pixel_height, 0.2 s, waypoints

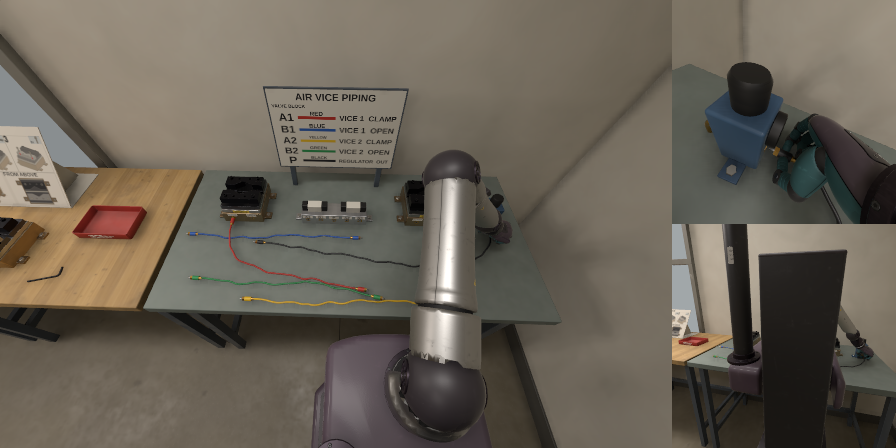R 550 806 544, 1 94 35, 100 0 -3, 2, tips 18 34 106, 18 57 108, 6 46 63, -10 44 55, -22 42 51. Base. Head 2 54. Camera 821, 0 81 59, 100 0 0

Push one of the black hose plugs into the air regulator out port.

R485230016500504500498t500506497i501492496m500500500r500500500l500500500 B500500500 E497500
